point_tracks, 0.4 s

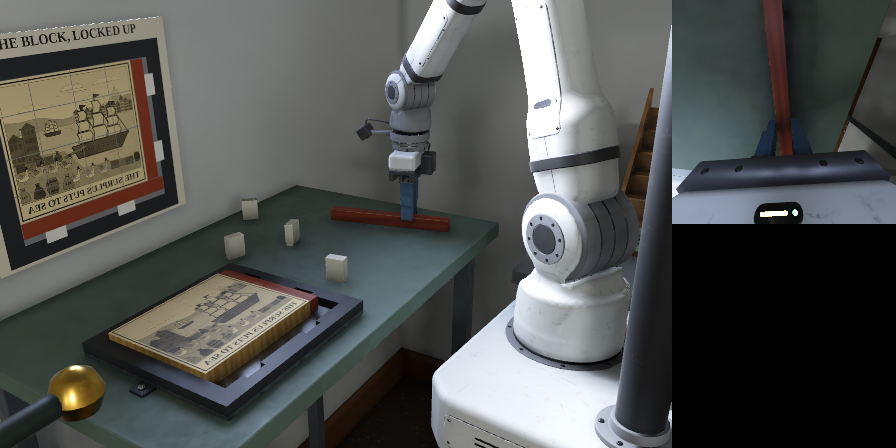R 136 -24 1216, 3 93 36, 36 -35 86, 20. Base. Camera 461, -4 -93 -37
0: (408.8, 147.0, 1.172)
1: (405.5, 213.7, 1.198)
2: (411.1, 206.5, 1.233)
base: (0.000, 0.000, 0.000)

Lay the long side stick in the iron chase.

0: (408.8, 138.5, 1.166)
1: (406.2, 204.8, 1.197)
2: (410.3, 199.6, 1.222)
